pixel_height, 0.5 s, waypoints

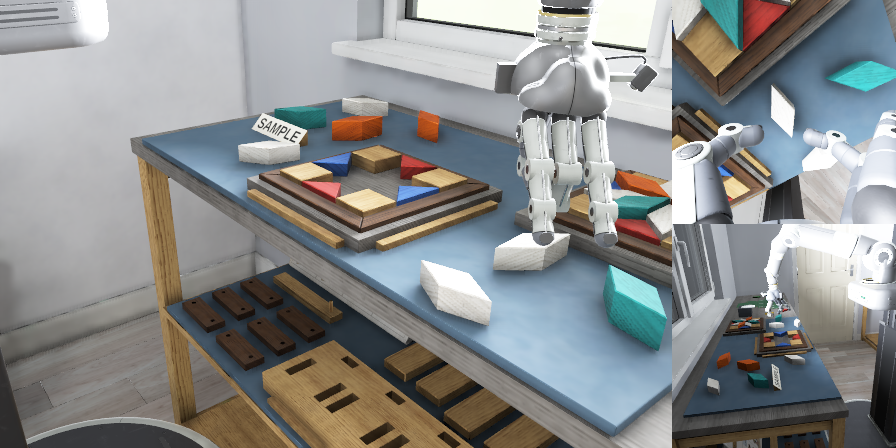R 236 275 669, 0 100 0, -4 0 -100, 48, tips 0 -37 158, 30 123 158, 0 34 160, -30 125 157. Base. Camera 375, 0 42 91, 100 0 0

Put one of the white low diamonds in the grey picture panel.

R533242040500500500501t500500500i500501499m500501500r500500500 B500500500
